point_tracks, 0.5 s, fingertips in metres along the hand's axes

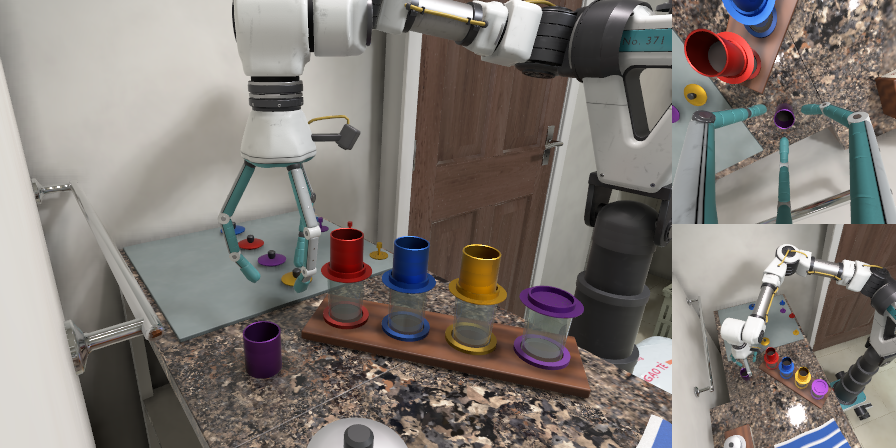R -66 61 558, 0 93 36, -41 33 -85, 61, tips 0 -37 199, 31 18 199, -32 19 199. Base. Camera 1310, 1 -94 -35
0: (279.1, 179.7, 0.515)
1: (298.7, 258.5, 0.593)
2: (266.2, 285.1, 0.524)
3 thumb: (0.000, -0.037, 0.199)
4 index: (0.031, 0.018, 0.199)
5 middle: (-0.032, 0.019, 0.199)
base: (0.000, 0.000, 0.000)

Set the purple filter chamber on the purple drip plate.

0: (254.5, 226.7, 0.532)
1: (275.9, 297.6, 0.610)
2: (241.2, 328.2, 0.540)
5 middle: (-0.031, 0.018, 0.199)
